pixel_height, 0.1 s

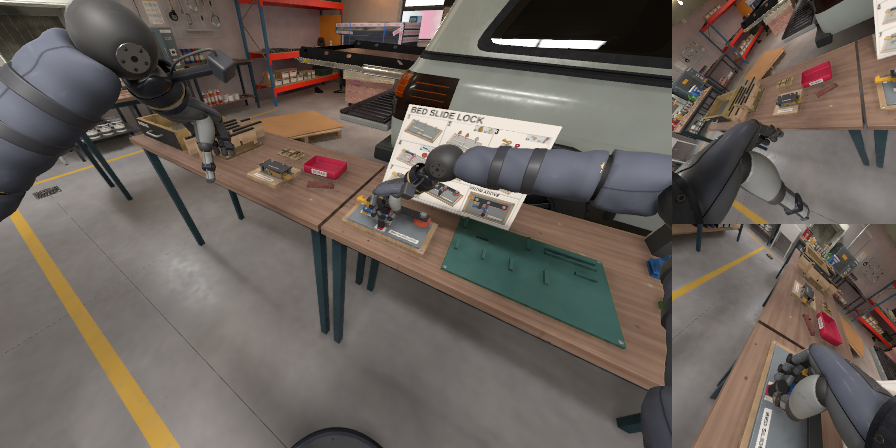R 131 395 483, 0 100 2, -72 -2 69, 14, tips 15 33 124, 25 60 125, 5 63 125, -10 43 56, -22 42 51. L -235 204 426, 0 100 0, 6 0 -100, 96, tips 15 12 123, 21 -106 124, 4 -106 125, -13 -107 122, -28 -104 102. Base. Camera 452, 0 66 75, 100 0 0

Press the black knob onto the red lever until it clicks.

R382215062500500500486t505536482i495482492m500480490r500500500l501499500 L219161249 B500500500
